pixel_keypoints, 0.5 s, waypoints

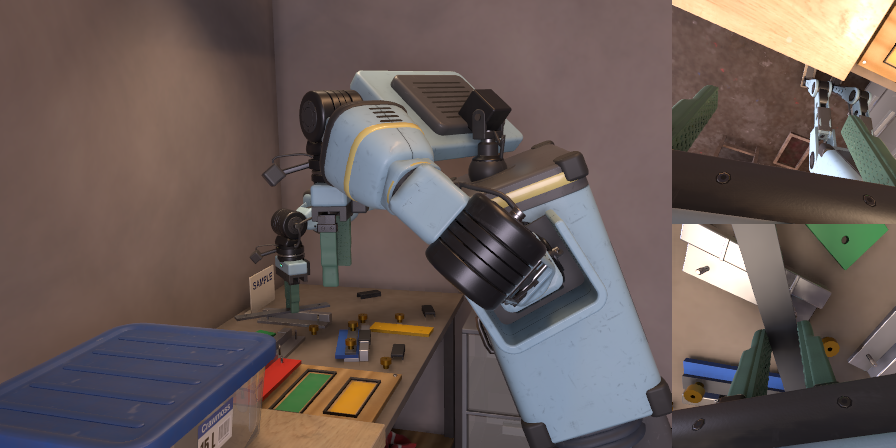R -108 204 1690, 3 98 17, -38 -15 91, 25. L 3 60 951, 4 99 17, 16 -17 97, 110. Base. Camera 589, -3 -98 -17

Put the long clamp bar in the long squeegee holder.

R440574405445652414439650397 L498435500
